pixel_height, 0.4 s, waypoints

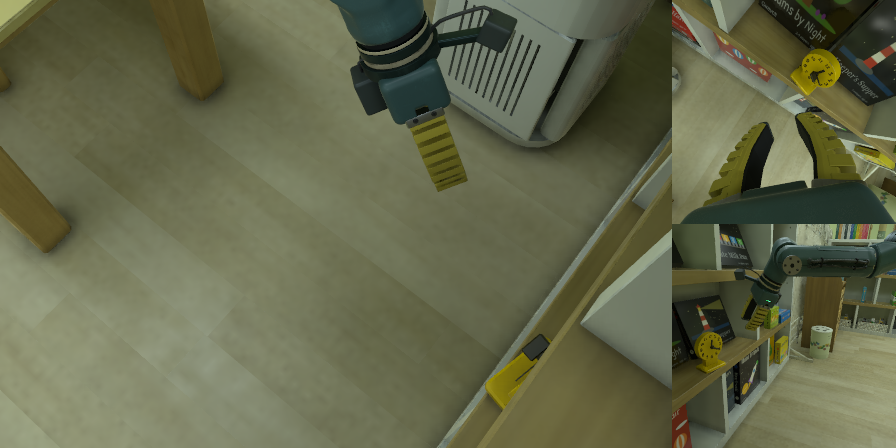R 102 634 332, 37 86 -33, 11 -40 -91, 33. Base. Camera 867, 0 92 39, 100 0 0

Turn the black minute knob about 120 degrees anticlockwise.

R431204132500500500499 B500500500
